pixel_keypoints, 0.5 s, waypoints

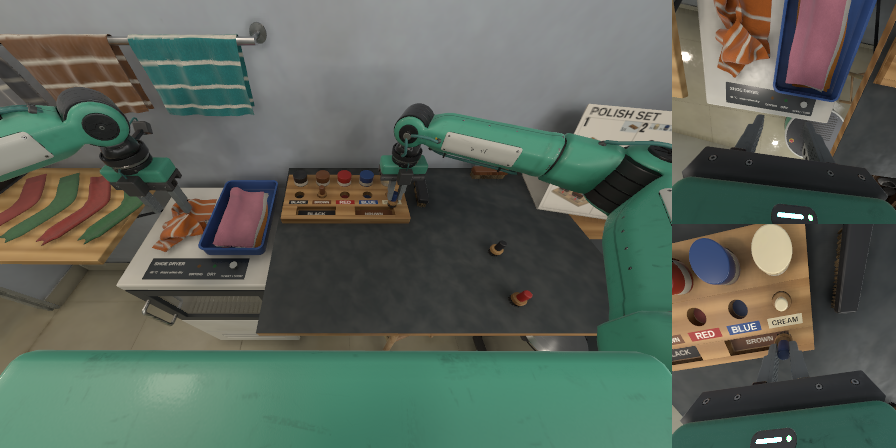R 170 -84 649, 0 62 78, 100 -1 0, 16. L -380 -39 517, 0 61 79, 100 0 0, 58. Base. Head 0 52. Camera 1393, 0 -61 -79

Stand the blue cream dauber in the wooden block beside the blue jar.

R541389547531442541540441541 L299409501 B500500500
